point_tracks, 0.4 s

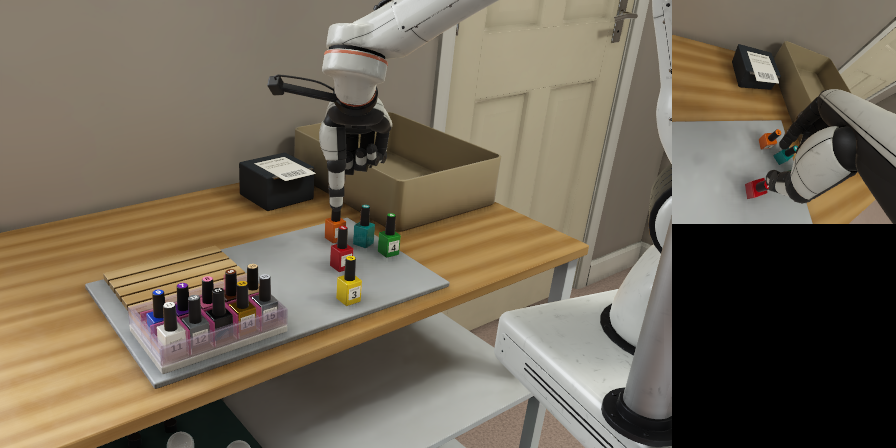R 3 -55 1181, -6 91 42, 8 -41 91, 23, tips 21 35 177, 22 98 178, 9 62 105, -14 57 94, -30 55 85. Camera 593, 4 -90 -43
0: (341.0, 121.9, 1.131)
1: (335.9, 195.4, 1.162)
2: (337.8, 186.0, 1.201)
3: (0.021, 0.035, 0.177)
4: (0.022, 0.098, 0.178)
5: (0.009, 0.062, 0.105)
6: (-0.014, 0.057, 0.094)
7: (-0.030, 0.055, 0.085)

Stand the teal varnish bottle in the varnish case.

0: (368.6, 120.5, 1.188)
1: (363.4, 190.6, 1.219)
2: (364.2, 181.5, 1.258)
3: (0.021, 0.036, 0.177)
4: (0.021, 0.097, 0.178)
